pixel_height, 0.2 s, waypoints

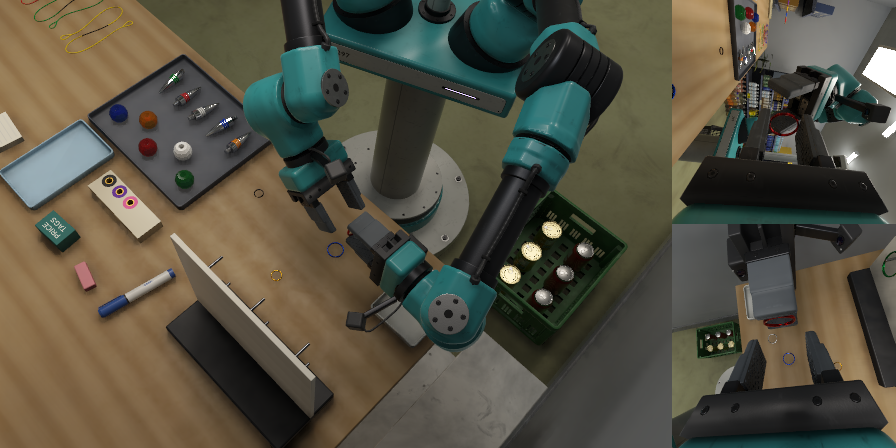R 39 808 458, 48 71 -52, -73 0 -68, 51. L 71 803 423, -68 0 73, 0 -100 0, 34. Camera 972, 4 88 48, 100 -4 0

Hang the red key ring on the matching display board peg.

R342215163 L360231168500500500466
